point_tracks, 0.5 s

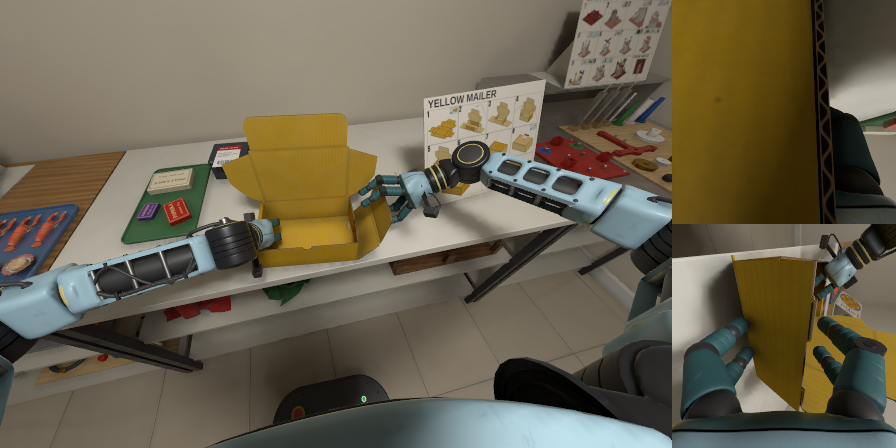R 90 -40 542, -85 39 36, -52 -51 -69, 70, tips 19 -44 131, 19 43 131, -19 43 131, -19 -44 131. L -188 16 591, -7 -8 99, -99 12 -6, 3, tips 18 13 129, 19 -6 127, -19 -8 128, -19 12 129. Base. Head -10 50. Camera 503, 0 -64 -77
0: (421.3, 184.0, 0.499)
1: (379.5, 216.2, 0.573)
2: (364.4, 195.3, 0.511)
3: (0.019, -0.044, 0.131)
4: (0.019, 0.043, 0.131)
5: (-0.019, 0.043, 0.131)
6: (-0.019, -0.044, 0.131)
10: (249.7, 235.2, 0.472)
11: (259.2, 229.6, 0.590)
12: (268.1, 228.5, 0.592)
13: (0.018, 0.013, 0.129)
14: (0.019, -0.006, 0.127)
15: (-0.019, -0.008, 0.128)
16: (-0.019, 0.012, 0.129)
base: (0.000, 0.000, 0.000)
head: (-0.182, 0.878)

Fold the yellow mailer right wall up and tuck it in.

0: (408.2, 185.3, 0.501)
1: (359.0, 210.5, 0.551)
2: (352.1, 184.2, 0.484)
3: (0.019, -0.042, 0.132)
6: (-0.019, -0.043, 0.131)
10: (251.2, 237.9, 0.477)
11: (260.5, 230.3, 0.596)
12: (268.1, 229.3, 0.597)
13: (0.018, -0.004, 0.120)
14: (0.019, 0.015, 0.114)
15: (-0.019, 0.016, 0.113)
16: (-0.019, -0.014, 0.114)
